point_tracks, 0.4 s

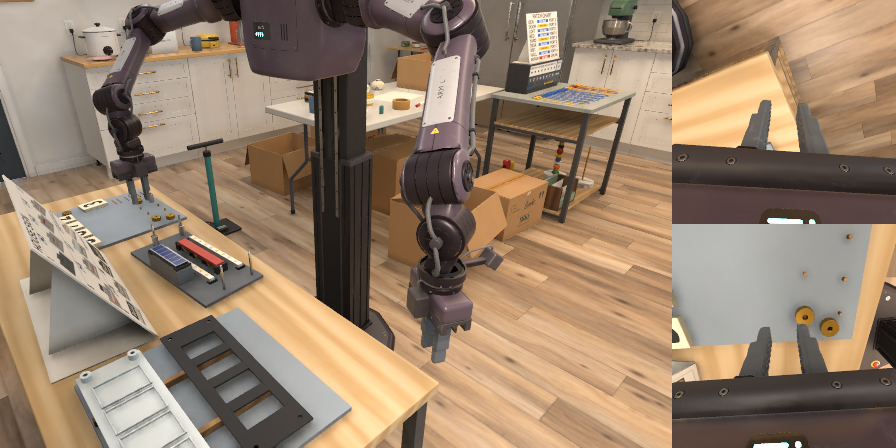R -567 -76 1325, 1 89 46, 68 -34 65, 26. L 153 194 719, 1 89 46, 28 43 -86, 26. Base. Camera 618, -1 -89 -46
0: (131.2, 157.4, 1.270)
1: (132.4, 199.2, 1.311)
2: (147.5, 194.4, 1.340)
10: (439.2, 282.9, 0.664)
11: (439.0, 356.0, 0.699)
12: (425.7, 336.7, 0.738)
base: (0.000, 0.000, 0.000)

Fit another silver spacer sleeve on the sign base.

0: (134.6, 147.0, 1.368)
1: (135.0, 185.6, 1.412)
2: (150.4, 182.5, 1.434)
10: (439.3, 282.6, 0.664)
11: (439.1, 355.7, 0.699)
12: (425.7, 336.4, 0.738)
